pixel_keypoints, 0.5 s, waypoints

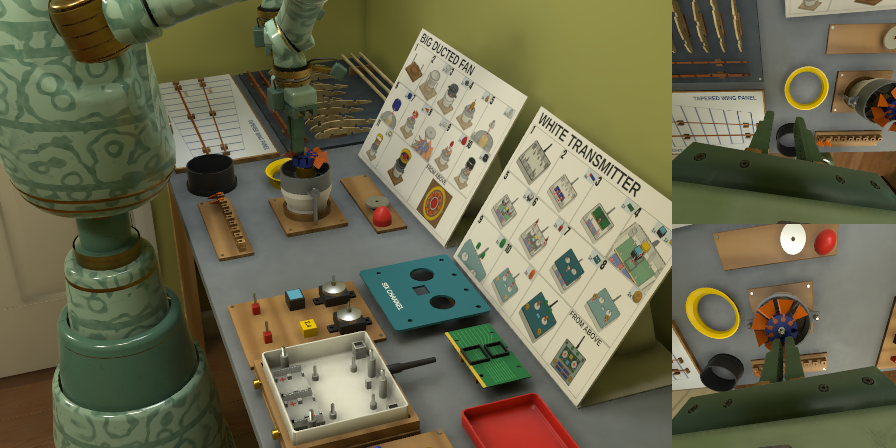R -72 -148 1702, 4 87 48, 40 43 -81, 5. L -113 -290 1868, 4 87 49, 6 48 -87, 28. Base. Camera 859, -3 -87 -49

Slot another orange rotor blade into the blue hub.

R457291501459378502465387500 L439198500 B500500500
